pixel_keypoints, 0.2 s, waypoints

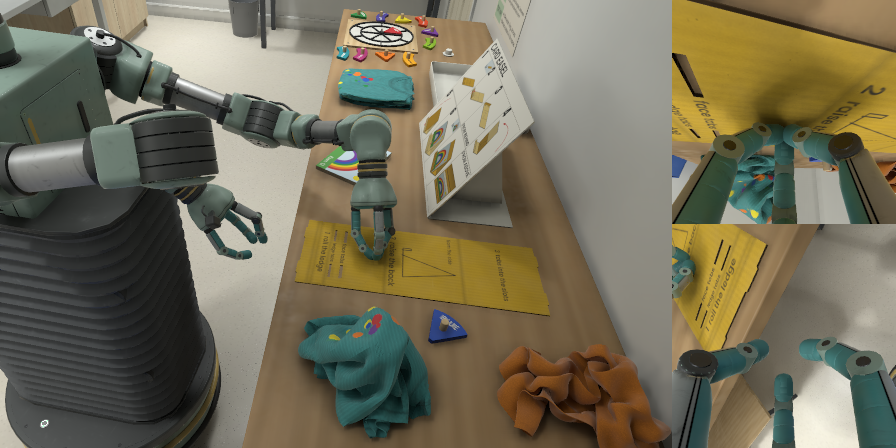R -168 37 959, 62 63 46, -77 41 48, 32, tips 0 -24 147, 21 12 147, -21 12 147. L 79 57 956, 4 100 7, 78 -8 62, 0, tips 0 7 145, 6 -4 147, -7 -3 147. Base. Camera 693, 7 -74 -67

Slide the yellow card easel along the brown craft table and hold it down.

R372471502426519500407537503t500500500i500500500m500500500 L531461510538547515526550505t500481488i475515480m526515479 B500500500
